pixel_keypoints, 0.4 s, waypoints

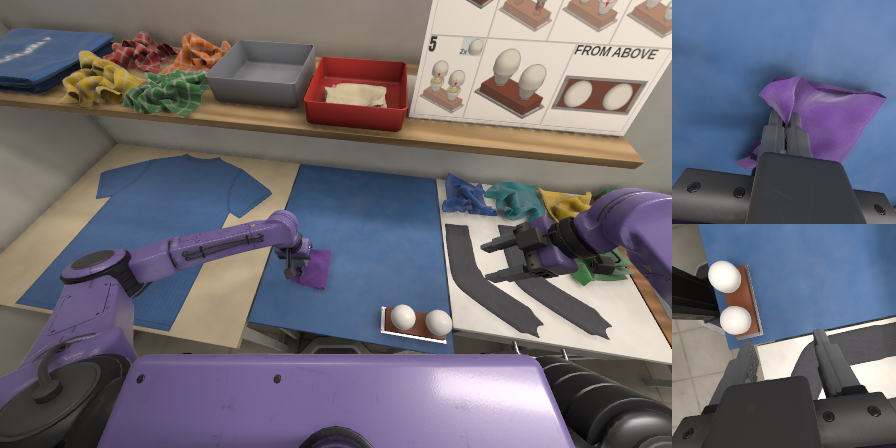R 336 82 481, -41 42 81, 20 -83 53, 60. L -108 124 730, 14 54 83, 99 -1 -16, 6. Base. Head 0 57. Camera 695, 0 -54 -84

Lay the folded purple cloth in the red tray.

R721526503657581502651531502 L456530498469555500464555498 B500500500 E501500
